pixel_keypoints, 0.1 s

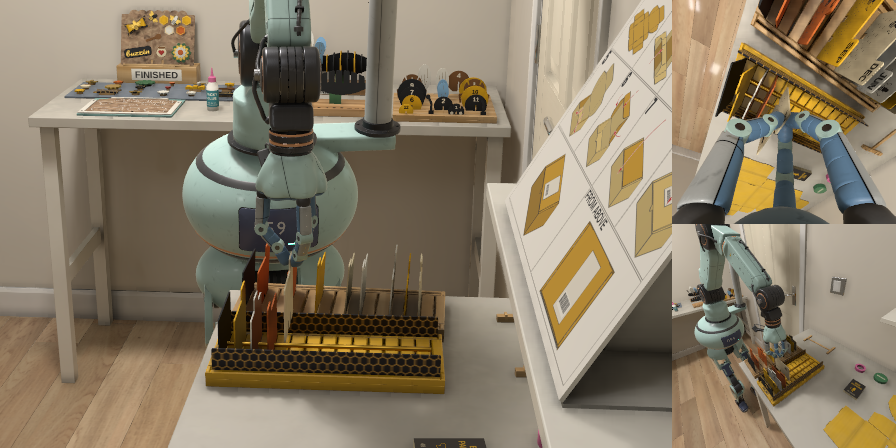R -61 43 1504, -1 94 33, 100 3 -6, 0, tips 0 -8 146, 6 5 146, -5 5 146. Base. Camera 689, 1 -94 -33

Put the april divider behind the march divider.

R455424501444548501467549501t500515492i481488486m518487485 B500500500
